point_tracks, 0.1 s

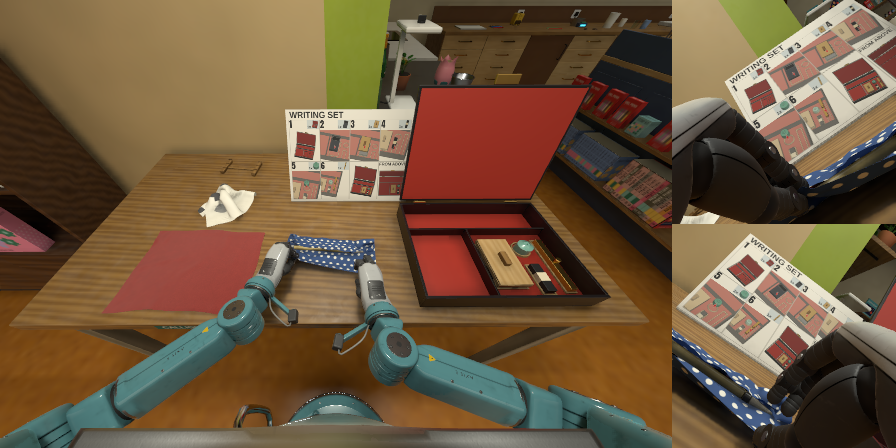R 58 130 572, -13 8 99, 6 -99 9, 20, tips 15 29 125, 21 64 125, 4 64 126. L -116 88 618, 23 4 97, -5 100 -3, 0, tips 13 -38 125, 22 -47 124, 5 -48 125. Base. Head 0 49. Camera 1363, 0 -66 -75
0: (371.7, 282.3, 0.453)
1: (357.5, 281.8, 0.570)
2: (358.3, 266.0, 0.574)
3: (0.015, 0.029, 0.125)
4: (0.021, 0.064, 0.125)
5: (0.004, 0.064, 0.126)
10: (271.0, 260.3, 0.501)
11: (292.7, 258.5, 0.618)
12: (293.1, 251.2, 0.618)
13: (0.013, -0.038, 0.125)
14: (0.022, -0.047, 0.124)
15: (0.005, -0.048, 0.125)
base: (0.000, 0.000, 0.000)
head: (0.001, 0.849)

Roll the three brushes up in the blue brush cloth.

4: (0.021, 0.064, 0.126)
10: (269.4, 257.1, 0.501)
11: (292.4, 256.3, 0.617)
12: (292.8, 249.0, 0.617)
13: (0.016, -0.053, 0.121)
14: (0.020, -0.041, 0.122)
15: (0.005, -0.046, 0.123)
